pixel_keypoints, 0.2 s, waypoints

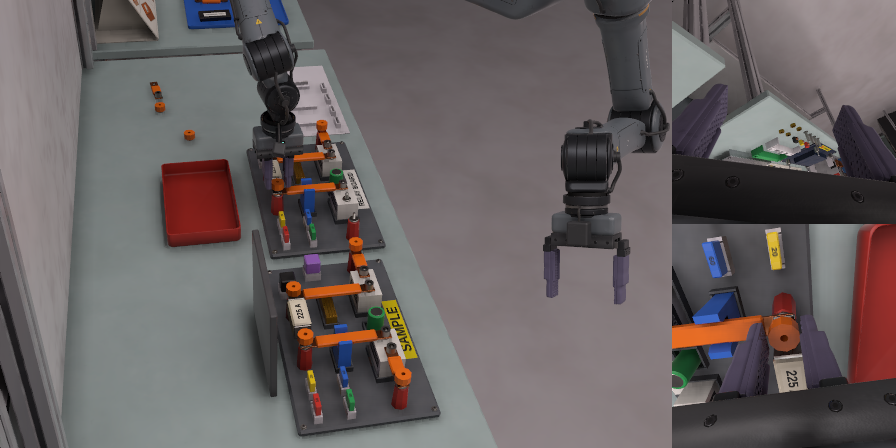R -121 -91 1734, -5 79 61, -96 12 -23, 30. L 387 105 1294, 2 99 12, 83 5 -56, 94. Base. Camera 1098, 5 -79 -61

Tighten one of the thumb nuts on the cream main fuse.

R441360500451428504431439496 L747485500 B500500500
